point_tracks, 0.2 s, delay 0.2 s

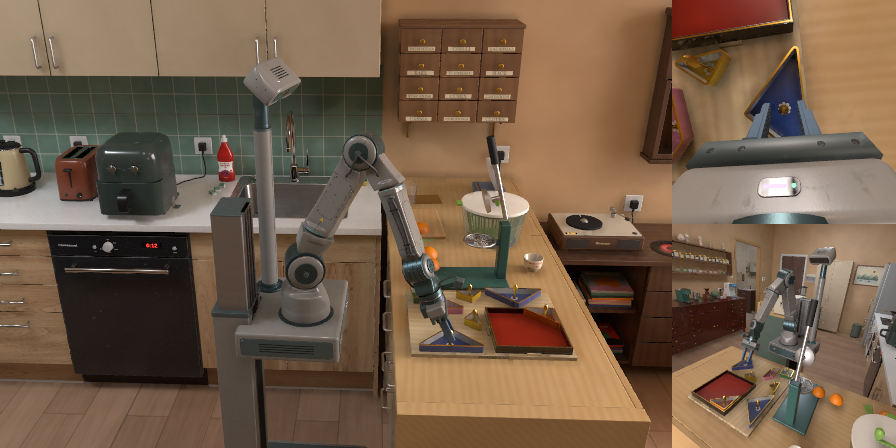R 323 309 1907, 44 84 32, -10 40 -91, 37. Base. Camera 1108, -1 -92 -40
0: (432.3, 297.9, 1.869)
1: (448.5, 326.6, 1.933)
2: (449.6, 337.6, 1.881)
base: (0.000, 0.000, 0.000)

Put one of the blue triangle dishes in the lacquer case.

0: (432.2, 297.9, 1.869)
1: (448.7, 330.1, 1.916)
2: (449.1, 333.9, 1.898)
